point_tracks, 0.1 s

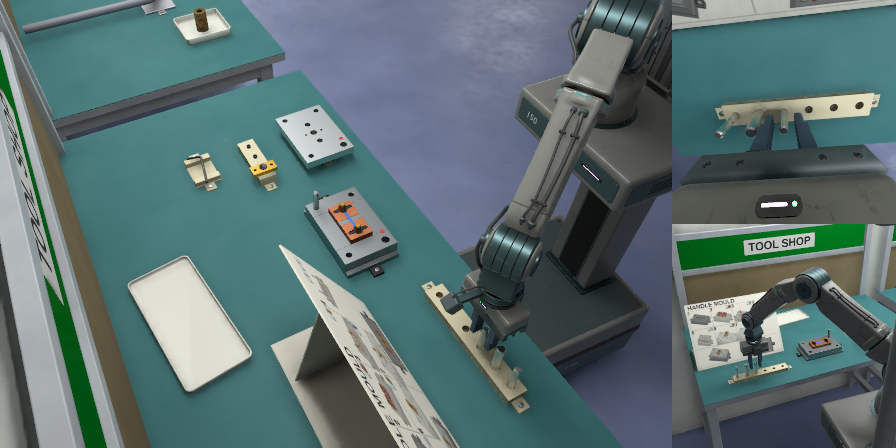R 254 189 1008, 1 67 75, -47 -66 59, 29. Base. Camera 943, -1 -66 -75
0: (496.5, 293.0, 0.919)
1: (491.9, 344.5, 0.994)
2: (474.3, 322.6, 1.023)
base: (0.000, 0.000, 0.000)

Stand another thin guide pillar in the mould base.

0: (496.4, 293.2, 0.919)
1: (486.5, 338.1, 1.002)
2: (479.4, 329.2, 1.014)
